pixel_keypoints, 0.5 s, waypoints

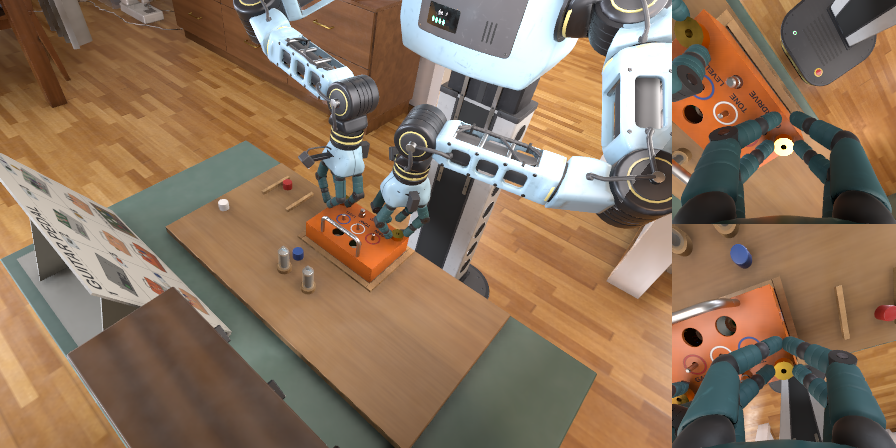R 1 -52 871, -12 73 67, -49 -63 60, 0, tips 19 -8 128, 19 6 127, -19 17 131, -19 -18 130. L 115 1 826, -7 64 76, 98 -9 17, 7, tips 19 13 130, 19 -10 129, -19 -18 131, -19 18 131. Base. Camera 665, 5 -71 -71

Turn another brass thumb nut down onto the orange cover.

R507383506495459508504444521t500491503i500511504m500500501r500503501 L574435498574512481561496510t500503501i500493502m500504499r500498500 B500500500
